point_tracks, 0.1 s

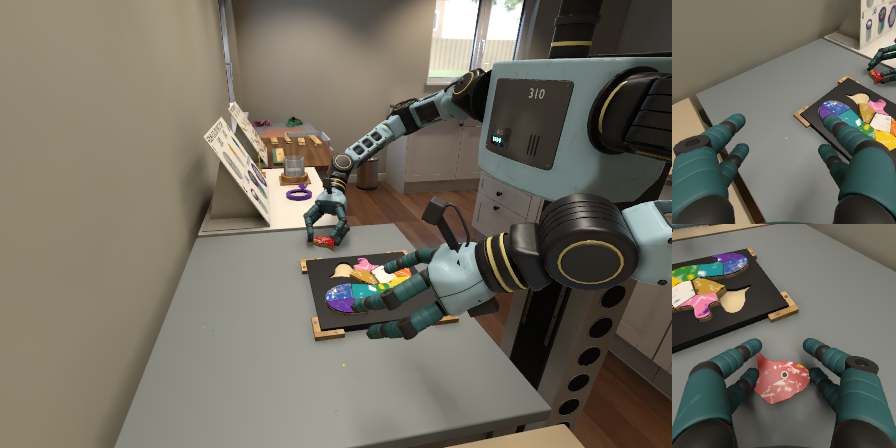R -34 31 894, -21 87 -45, -96 -11 24, 42, tips 19 -30 131, 19 27 131, -19 36 131, -19 -36 131. L 65 93 443, -71 36 60, 50 -35 79, 80, tips 19 48 131, 19 -48 131, -19 -48 131, -19 48 131. Base. Camera 422, 1 -91 -41
0: (331.8, 196.2, 0.948)
1: (333.2, 236.2, 0.887)
2: (310.5, 233.4, 0.902)
3: (0.019, -0.030, 0.131)
4: (0.019, 0.027, 0.131)
5: (-0.019, 0.036, 0.131)
6: (-0.019, -0.036, 0.131)
10: (474.8, 270.0, 0.370)
11: (398.8, 276.9, 0.482)
12: (369.1, 317.6, 0.403)
13: (0.019, 0.048, 0.131)
14: (0.019, -0.048, 0.131)
15: (-0.019, -0.048, 0.131)
16: (-0.019, 0.048, 0.131)
base: (0.000, 0.000, 0.000)

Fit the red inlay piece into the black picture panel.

0: (331.8, 196.3, 0.948)
1: (334.9, 236.5, 0.886)
2: (308.9, 233.2, 0.903)
3: (0.019, -0.033, 0.131)
4: (0.019, 0.033, 0.131)
5: (-0.019, 0.032, 0.131)
6: (-0.019, -0.032, 0.131)
10: (474.8, 270.0, 0.370)
11: (398.9, 276.9, 0.483)
12: (369.0, 317.6, 0.403)
